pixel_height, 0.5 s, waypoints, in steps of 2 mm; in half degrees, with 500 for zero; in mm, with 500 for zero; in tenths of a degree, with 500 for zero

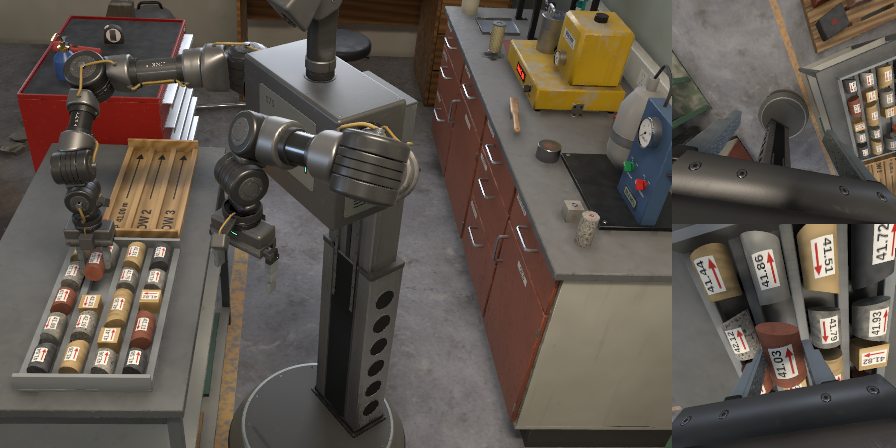R -539 1214 1381, 0 100 -1, 100 0 4, 47. L -121 887 1000, 0 100 0, -83 0 55, 110. Base. Camera 2128, 3 61 79, 100 -5 0

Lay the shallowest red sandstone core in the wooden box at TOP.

R101224474500500500482 L244271621 B500500500
